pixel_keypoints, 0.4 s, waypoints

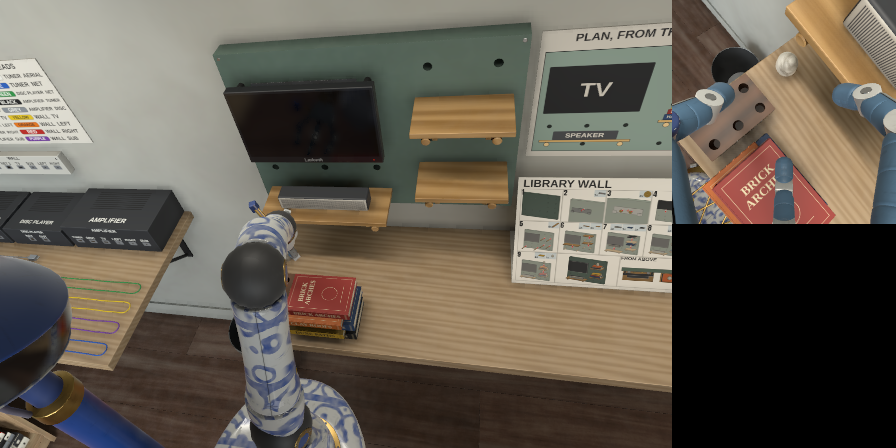R -151 38 1267, -12 12 99, 97 -19 14, 88, tips 0 -52 147, 45 26 147, -45 26 147. Base. Camera 1186, -18 -66 -73

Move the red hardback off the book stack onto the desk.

R449524507436564495464528507t500500500i500500500m500500500 B500499500
